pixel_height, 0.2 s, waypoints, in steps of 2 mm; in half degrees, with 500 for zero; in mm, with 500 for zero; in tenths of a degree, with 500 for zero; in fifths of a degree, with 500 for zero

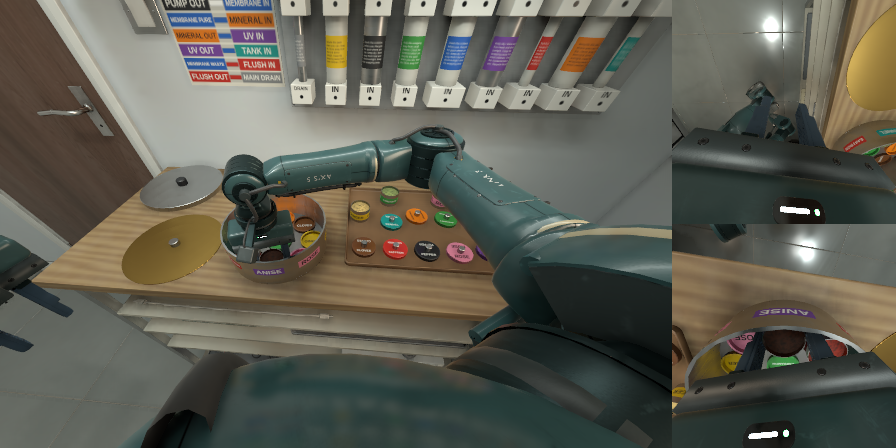R -138 399 292, 0 100 0, -96 0 -29, 51. L -393 303 119, 1 100 0, 32 0 95, 36. Base. Head -26 44. Camera 1252, 0 70 72, 100 0 0

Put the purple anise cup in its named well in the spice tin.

R272262426500500500490 B500500500
